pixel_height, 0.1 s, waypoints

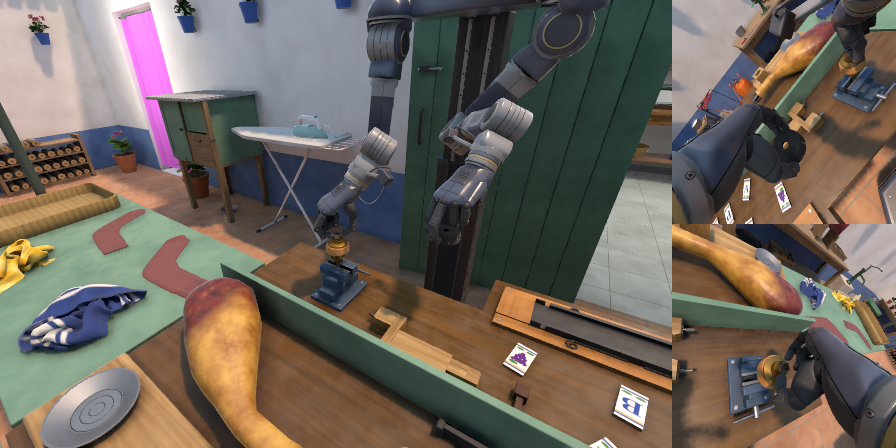R -14 385 663, 0 100 0, -96 0 -29, 14, tips 17 27 107, 17 67 108, 6 44 68, -10 41 59, -22 40 53. L 215 322 565, 0 100 0, 84 0 55, 52, tips 15 -13 124, 24 -79 126, 6 -80 125, -10 -43 56, -22 -42 51. Base. Camera 555, -2 46 89, 100 4 0

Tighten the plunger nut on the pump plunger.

R336236170499453501501t500500500i500499500m500500505r500500502l501499503 L445230233500500500485t501487499i499504499m500506498r500500500l500500500 B499500500
